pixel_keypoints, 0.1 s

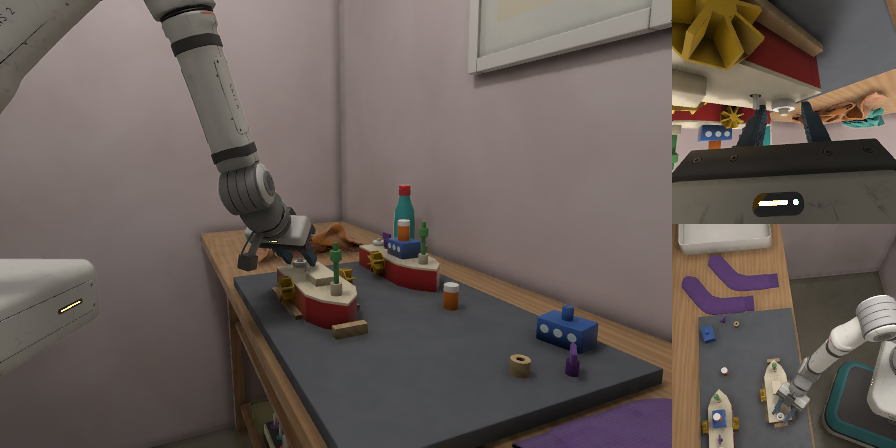R -70 66 833, 30 54 79, -92 -5 38, 42. Camera 290, -2 -99 -17

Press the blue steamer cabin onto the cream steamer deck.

R436491489
